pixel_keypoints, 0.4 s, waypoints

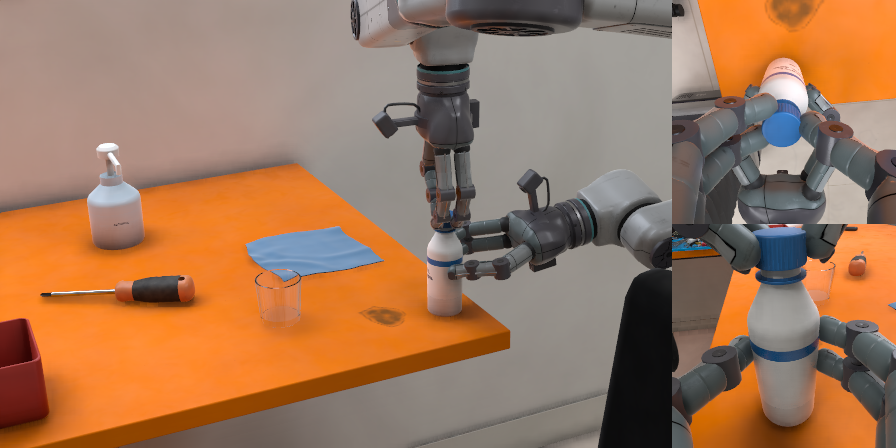R 139 46 1258, -94 29 -19, -28 -35 89, 34, tips 0 -25 145, 12 26 146, -12 26 146. L 126 -14 1233, 4 93 36, -24 -35 91, 14, tips 0 17 144, 12 -12 146, -12 -16 146. Camera 578, -4 -93 -37

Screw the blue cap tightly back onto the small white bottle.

R703518502620571508608552497t500527489i500480494m500479493 L606336501609478495602485508t500476488i500517492m500522490
